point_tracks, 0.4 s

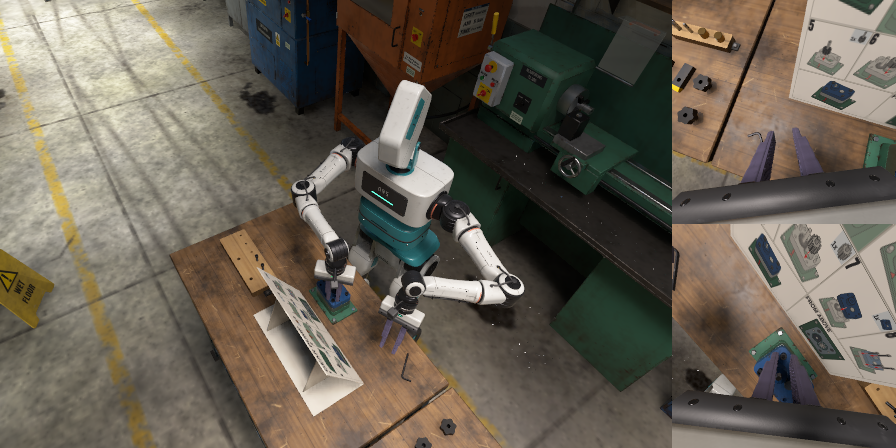R -10 251 1541, -5 67 74, -98 -18 10, 21. L 169 390 1418, -21 84 50, -86 -41 32, 32. Base. Camera 2310, 4 -66 -75
0: (333.8, 275.3, 1.452)
1: (338.0, 296.4, 1.539)
2: (326.4, 294.1, 1.543)
10: (398.5, 317.6, 1.357)
11: (380.7, 341.0, 1.426)
12: (395.1, 349.0, 1.409)
base: (0.000, 0.000, 0.000)

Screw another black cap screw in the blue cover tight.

0: (333.7, 275.4, 1.452)
1: (336.5, 292.1, 1.551)
2: (327.9, 298.8, 1.531)
10: (398.4, 317.6, 1.357)
11: (380.6, 341.0, 1.426)
12: (395.1, 349.1, 1.410)
